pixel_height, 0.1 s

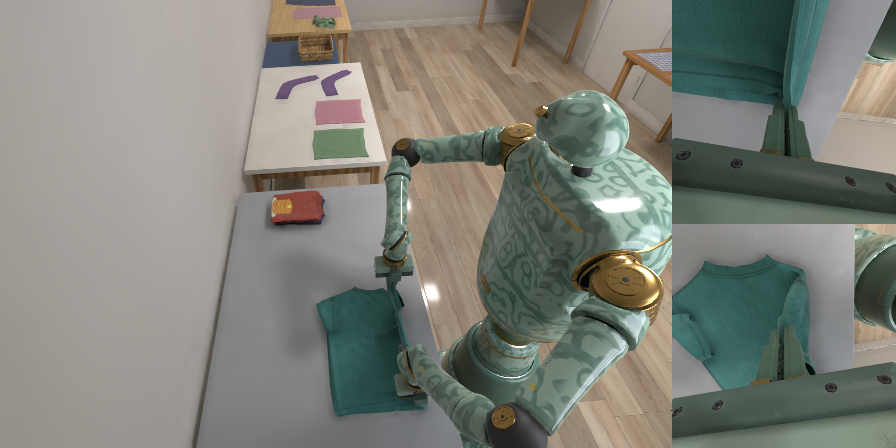R 138 1007 744, -1 100 0, 100 1 6, 3. L 187 1088 425, 14 99 0, 99 -14 5, 2. Base. Camera 1135, -2 70 71, 100 4 0

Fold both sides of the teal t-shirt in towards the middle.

R383287117500500500498 L416399046500500500498 B500500500
